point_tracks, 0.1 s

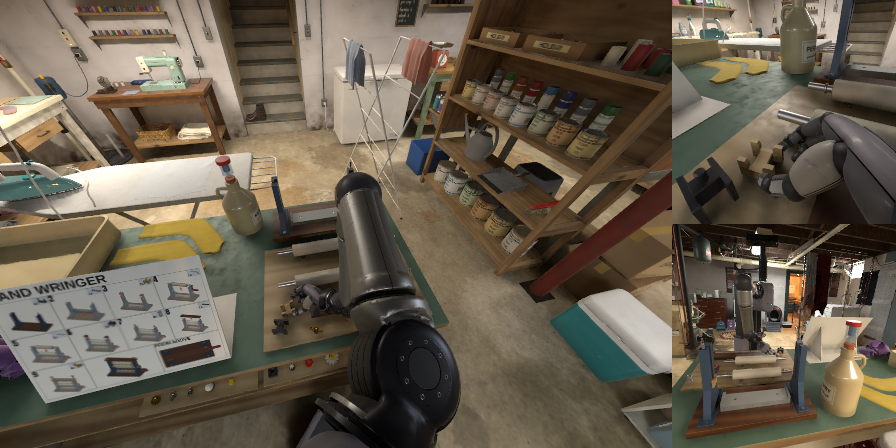R -128 246 676, -72 64 28, -34 -67 66, 19, tips 13 17 105, 13 62 105, 5 36 62, -8 34 56. Base. Head -56 46. Camera 684, 0 -70 -72
0: (320.5, 282.2, 0.643)
1: (294.1, 310.7, 0.663)
2: (291.4, 298.8, 0.689)
3: (0.013, 0.017, 0.105)
4: (0.013, 0.062, 0.105)
5: (0.005, 0.036, 0.062)
6: (-0.008, 0.034, 0.056)
base: (0.000, 0.000, 0.000)
head: (-0.973, 0.797)

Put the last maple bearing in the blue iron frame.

0: (320.4, 282.3, 0.643)
1: (293.4, 308.1, 0.669)
2: (291.9, 301.4, 0.684)
3: (0.013, 0.024, 0.103)
4: (0.013, 0.055, 0.104)
5: (0.005, 0.036, 0.061)
6: (-0.008, 0.034, 0.055)
